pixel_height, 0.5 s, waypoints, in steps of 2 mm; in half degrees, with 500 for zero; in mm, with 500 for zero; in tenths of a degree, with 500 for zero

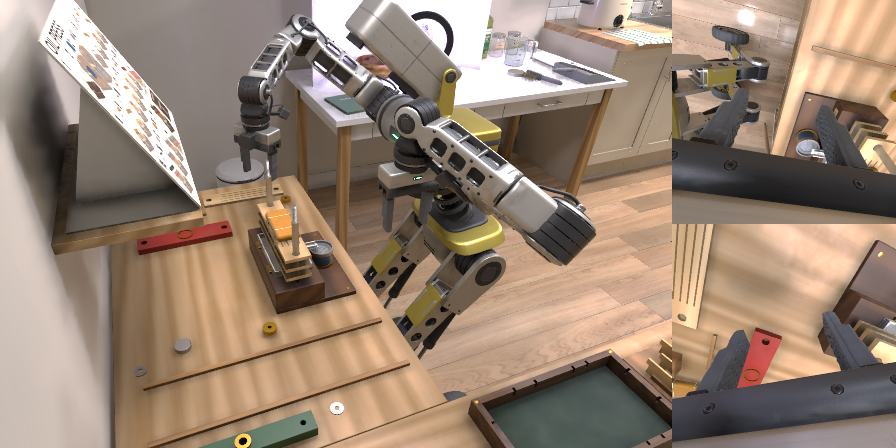R -184 580 1092, 0 100 0, 84 0 -54, 74. L 143 516 778, 0 100 0, -93 0 -37, 67. Base. Camera 1539, 1 56 83, 100 -2 0

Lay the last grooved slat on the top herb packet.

R250175433500571500500 L404220511 B500500500
